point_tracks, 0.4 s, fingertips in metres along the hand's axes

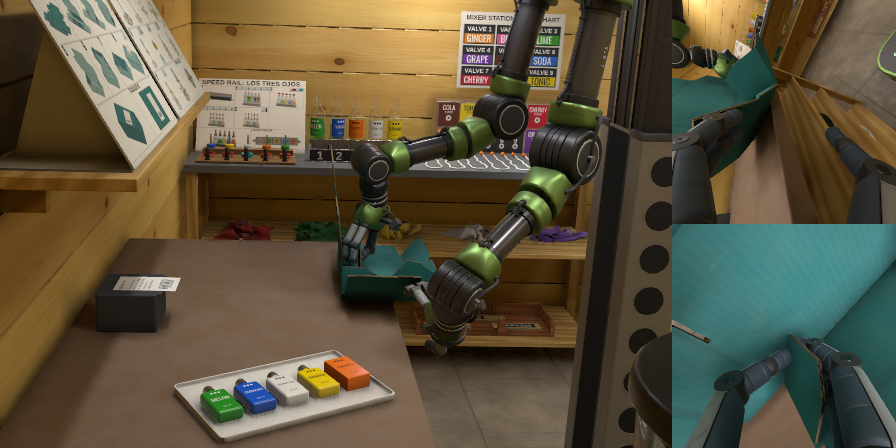R 45 89 1967, -33 94 3, -56 -16 -81, 0, tips 0 1 141, 12 14 147, -12 11 147. L 167 181 1657, -24 2 97, 29 95 5, 91, tips 0 55 146, 12 -53 146, -12 -54 146. Base. Camera 1422, 3 -96 -27
0: (371.7, 212.3, 1.963)
1: (356.9, 262.2, 1.975)
2: (352.2, 261.1, 1.959)
3 thumb: (0.000, 0.001, 0.141)
4 index: (0.012, 0.014, 0.147)
5 middle: (-0.012, 0.011, 0.147)
10: (444.1, 321.9, 1.541)
11: (429.5, 343.7, 1.660)
12: (412.9, 289.1, 1.655)
13 thumb: (0.000, 0.055, 0.146)
14 index: (0.012, -0.053, 0.146)
15 middle: (-0.012, -0.054, 0.146)
base: (0.000, 0.000, 0.000)

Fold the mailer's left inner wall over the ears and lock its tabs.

0: (371.0, 215.8, 1.964)
1: (357.0, 265.9, 1.978)
2: (352.3, 264.9, 1.961)
3 thumb: (0.000, 0.025, 0.125)
4 index: (0.012, -0.016, 0.132)
5 middle: (-0.012, -0.016, 0.132)
10: (444.0, 304.3, 1.597)
11: (434.6, 309.6, 1.728)
12: (409.5, 263.9, 1.694)
13 thumb: (0.000, 0.056, 0.146)
14 index: (0.012, -0.055, 0.146)
